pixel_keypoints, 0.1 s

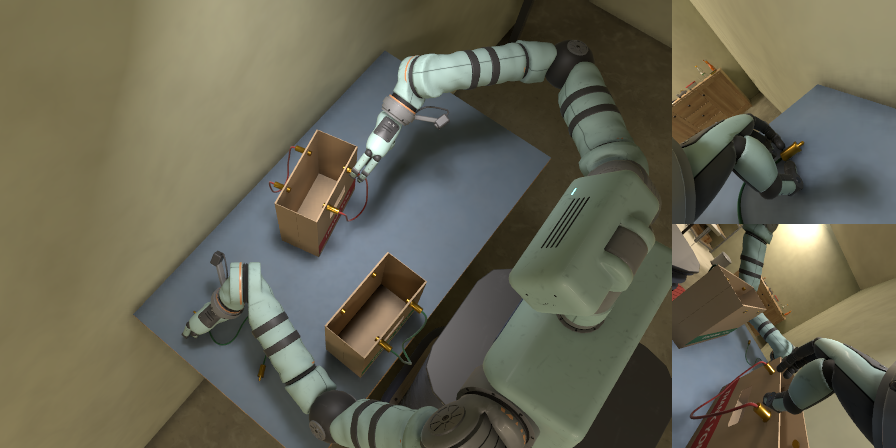R 54 -103 1235, -37 54 75, -47 59 -66, 32, tips 13 17 105, 18 62 106, 3 62 105. L -274 202 1340, -18 22 96, 70 -65 28, 11, tips 14 -23 90, 15 -56 91, 5 -36 63. Base. Camera 1310, 0 -39 -92

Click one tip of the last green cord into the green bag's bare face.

R555356500533406502520430499t500500500i500500500m500500500 L366637501372639500362651502t500496501i500504501m500500500 B500500500
